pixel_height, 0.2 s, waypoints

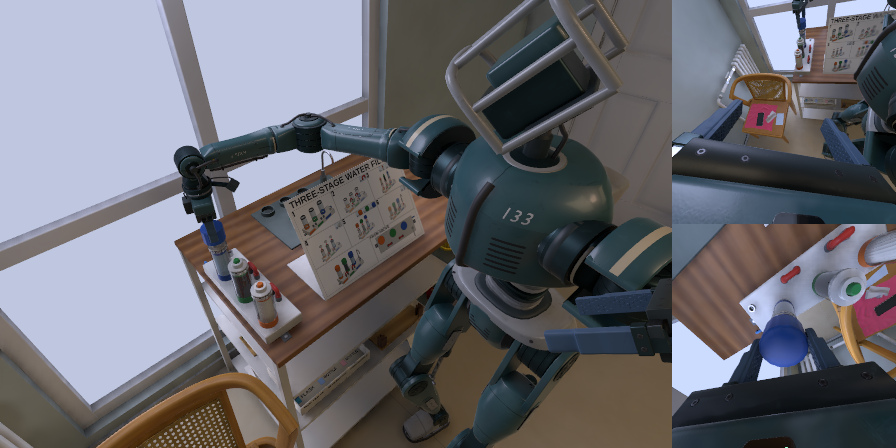R -358 674 799, 0 100 1, 36 0 -93, 58. L 243 367 262, -70 60 39, 67 38 63, 110. Base. Camera 882, -3 64 77, 100 4 0

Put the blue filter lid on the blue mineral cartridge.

R212233196500500500496 L575320515 B500500500
